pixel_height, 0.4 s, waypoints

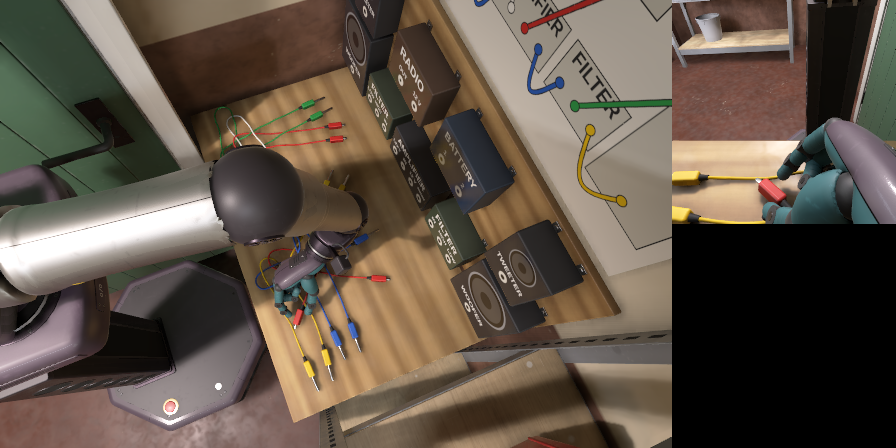R -44 869 94, 9 77 -64, -99 0 -14, 13, tips 15 27 125, 15 67 125, 6 44 73, -10 41 64, -22 40 58. Base. Camera 892, 4 95 30, 100 -4 0

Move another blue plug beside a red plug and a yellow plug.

R296302063500500500499t500500500i500499500m500500500r500500501l500500500 B500500500
